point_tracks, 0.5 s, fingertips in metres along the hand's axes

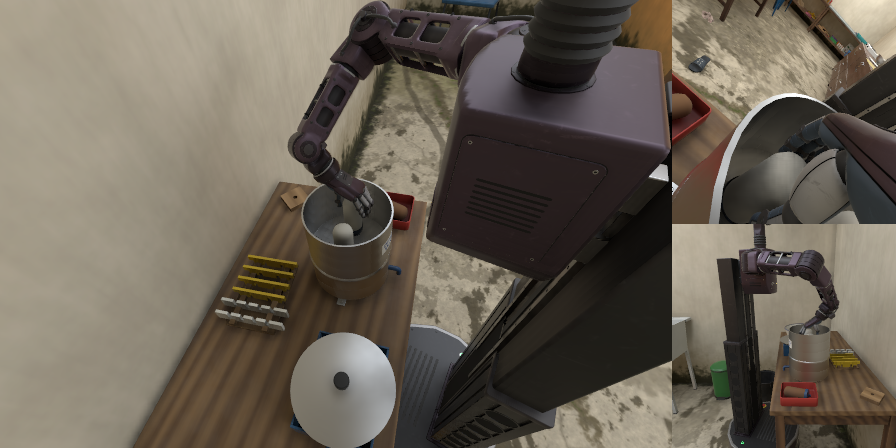R 42 -47 799, 8 64 77, 96 16 -23, 55, tips 13 5 105, 17 73 106, 4 73 106, -11 73 102, -23 75 92. Base. Camera 810, -8 -63 -77
0: (349.8, 168.0, 0.707)
1: (337.3, 202.4, 0.807)
2: (366.3, 206.8, 0.790)
3 thumb: (0.013, 0.005, 0.105)
4 index: (0.017, 0.073, 0.106)
5 middle: (0.004, 0.073, 0.106)
6 ring: (-0.011, 0.073, 0.102)
7 little: (-0.023, 0.075, 0.092)
base: (0.000, 0.000, 0.000)

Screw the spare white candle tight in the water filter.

0: (348.6, 168.0, 0.707)
1: (341.9, 213.3, 0.783)
2: (359.5, 195.9, 0.816)
3 thumb: (0.013, 0.009, 0.105)
4 index: (0.017, 0.070, 0.106)
5 middle: (0.004, 0.070, 0.106)
6 ring: (-0.011, 0.070, 0.102)
7 little: (-0.023, 0.072, 0.092)
